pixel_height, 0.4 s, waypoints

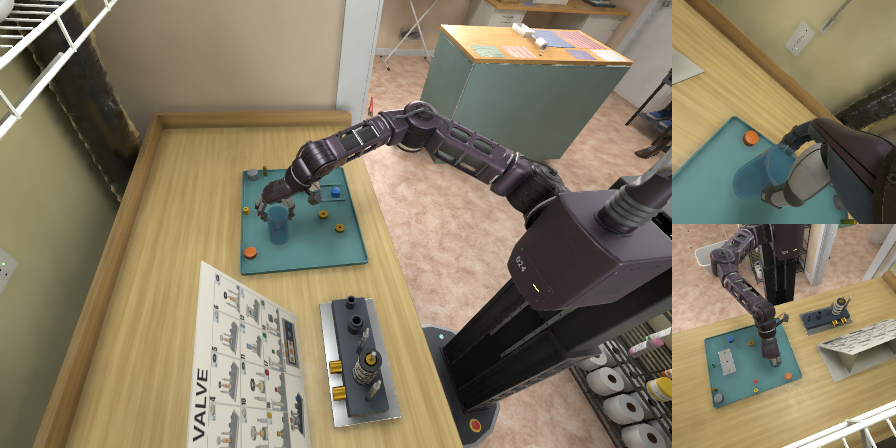R -95 608 534, 0 100 1, -100 0 -5, 48, tips 13 8 105, 20 68 105, 5 69 105, -8 34 49, -18 33 44. Base. Camera 723, 7 76 65, 100 -9 0

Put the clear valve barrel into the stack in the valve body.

R291227169500471499485t501515498i499493499m500492498r500501499l500501499 B500500500
